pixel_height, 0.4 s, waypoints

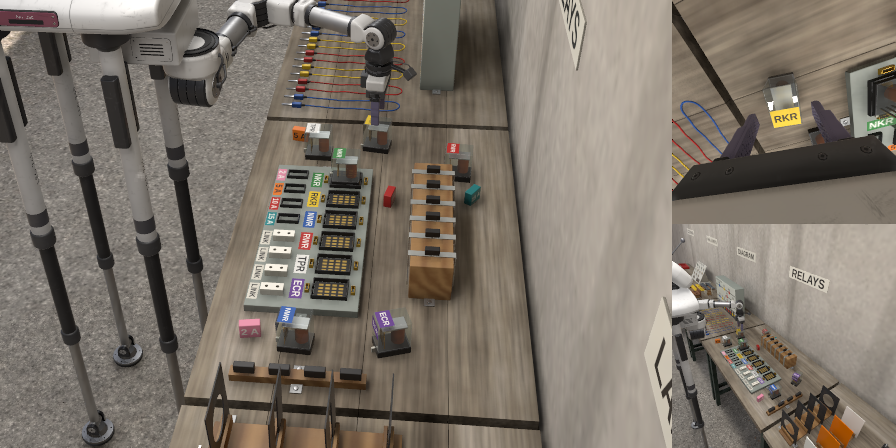R 97 1201 1941, 0 100 0, -21 -1 -98, 74. Base. Camera 1312, -1 63 78, 100 1 0

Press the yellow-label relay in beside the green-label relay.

R376129058500505500500 B500500500
